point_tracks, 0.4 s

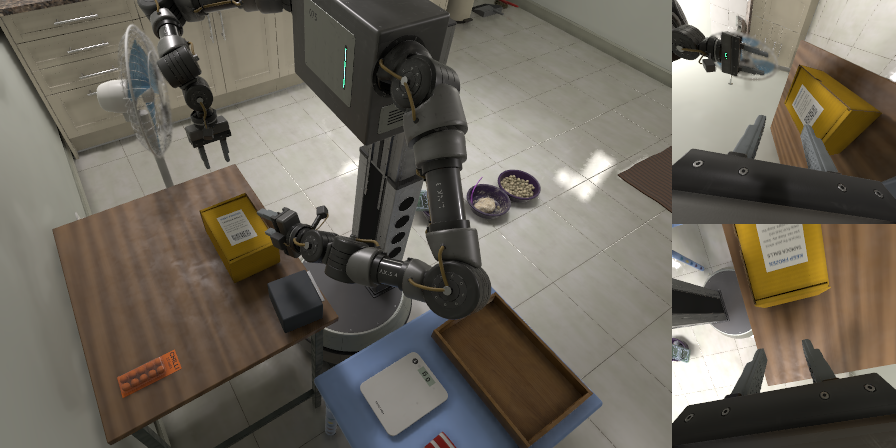R -350 -186 1256, 6 75 66, -85 39 -36, 50. L -174 -3 1077, -69 -26 68, 24 80 55, 50. Base. Camera 1827, 4 -64 -77
0: (205.2, 122.7, 1.176)
1: (227.0, 155.6, 1.268)
2: (204.4, 163.6, 1.243)
10: (295.8, 235.0, 0.996)
11: (270.3, 232.7, 1.096)
12: (261.2, 210.3, 1.058)
base: (0.000, 0.000, 0.000)

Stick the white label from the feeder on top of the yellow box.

0: (203.7, 119.9, 1.181)
1: (225.7, 152.7, 1.273)
2: (203.2, 160.7, 1.248)
10: (295.8, 235.4, 0.996)
11: (270.3, 233.0, 1.096)
12: (261.2, 210.7, 1.057)
